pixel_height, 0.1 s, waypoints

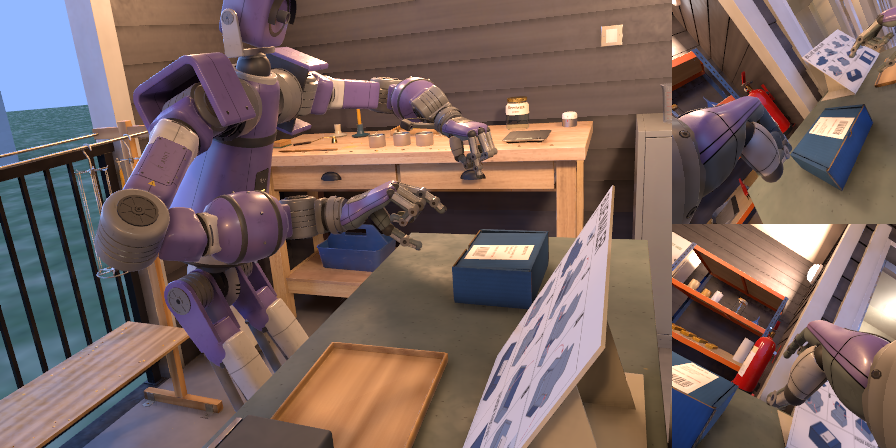R 118 300 954, 80 57 -21, 53 -82 -22, 41, tips 15 8 125, 15 85 126, 6 44 74, -10 41 66. L 270 283 1227, 20 90 -38, -42 43 80, 0, tips 22 -44 81, 17 -48 124, 6 -44 75, -10 -40 66. Base. Camera 468, -3 28 96, 99 11 0

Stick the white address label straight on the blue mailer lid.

R425224168500500500501t500500500i500500500m500498498r500500500 L479164194499497500500t500499500i500500500m500500500r500500500 B501500500
